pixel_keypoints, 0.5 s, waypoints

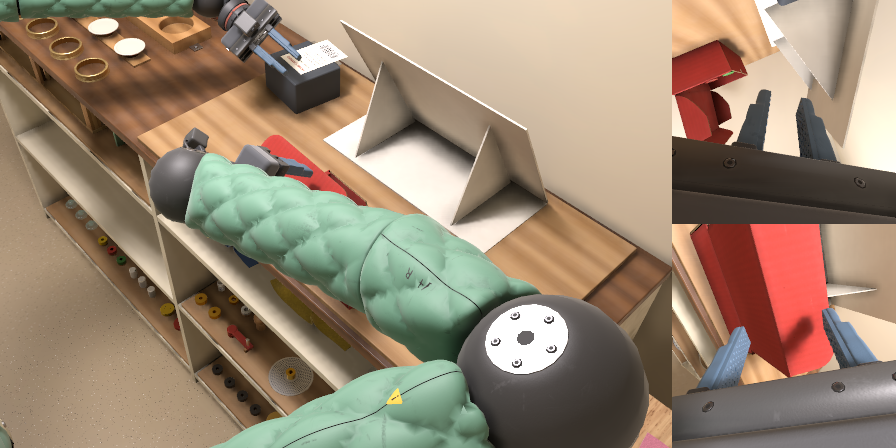R -66 -40 1020, 49 2 87, 51 -82 -27, 71. L -88 -301 1365, 73 66 -17, 66 -75 -5, 26. Base. Camera 939, 1 -69 -72

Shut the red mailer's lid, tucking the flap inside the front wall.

R399448500436496500468415500 L418183554470223555455234532 B500500500
